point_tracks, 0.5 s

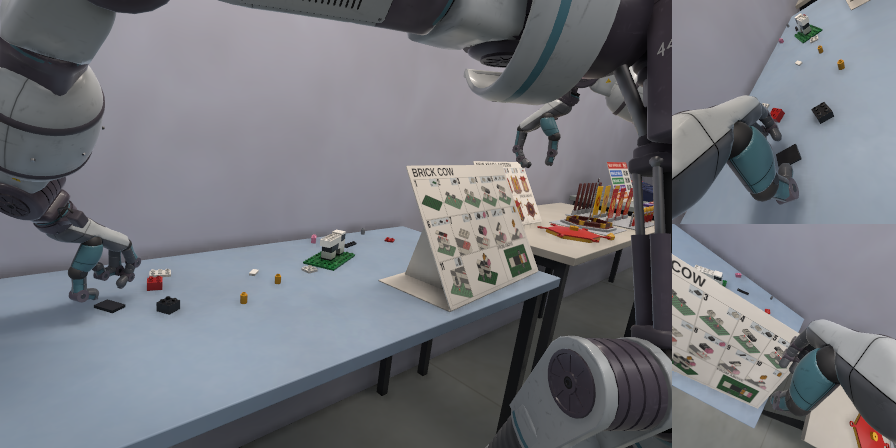R 575 -182 1177, 6 100 8, -65 -2 76, 45, tips 21 26 153, 30 90 155, 5 91 154. L -444 134 796, -9 97 24, -31 21 -93, 27, tips 24 -25 133, 25 -91 135, 9 -54 93. Base. Camera 394, 9 -97 -24
0: (535.0, 116.7, 1.168)
1: (547.6, 158.2, 1.153)
2: (524.5, 160.3, 1.202)
3: (0.021, 0.026, 0.153)
4: (0.030, 0.090, 0.155)
5: (0.005, 0.091, 0.154)
10: (102.4, 232.6, 0.767)
11: (95.3, 296.7, 0.774)
12: (115.4, 287.9, 0.818)
13: (0.024, -0.025, 0.133)
14: (0.025, -0.091, 0.135)
15: (0.009, -0.054, 0.093)
base: (0.000, 0.000, 0.000)

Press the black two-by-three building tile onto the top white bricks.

0: (534.9, 117.0, 1.168)
1: (547.5, 158.5, 1.153)
2: (524.4, 160.6, 1.202)
5: (0.006, 0.091, 0.154)
10: (104.7, 246.0, 0.784)
11: (97.3, 308.5, 0.792)
12: (117.5, 299.4, 0.835)
13: (0.024, -0.025, 0.134)
15: (0.009, -0.054, 0.092)
